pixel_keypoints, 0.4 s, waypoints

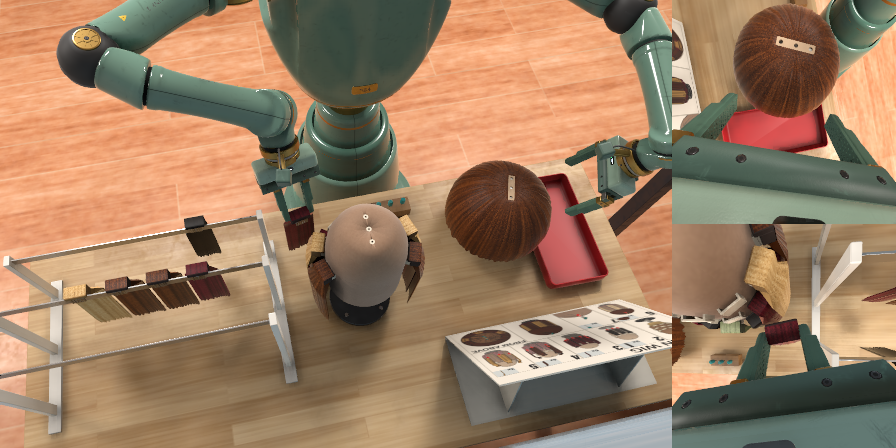R -74 -28 1034, 17 76 63, -92 35 -17, 37. L 488 -80 1115, -50 29 82, 18 -88 43, 110. Base. Camera 1205, 0 -43 -90

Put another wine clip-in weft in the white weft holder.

R406426456426505455415509462 L788408500 B500500500
